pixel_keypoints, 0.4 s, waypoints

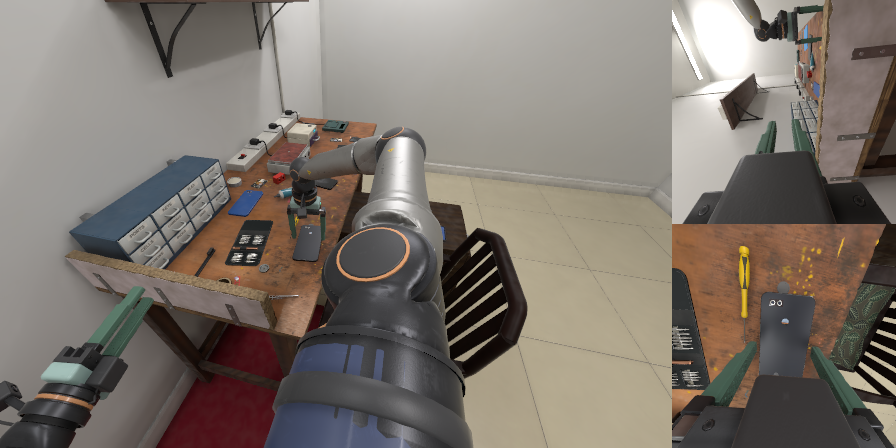R -86 35 813, 0 76 65, 100 6 -7, 80. L -337 130 446, 6 -66 75, 0 75 66, 22. Camera 591, 0 -76 -65

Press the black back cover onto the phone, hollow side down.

R468446452454495457488498457 L250724500311621500299600500
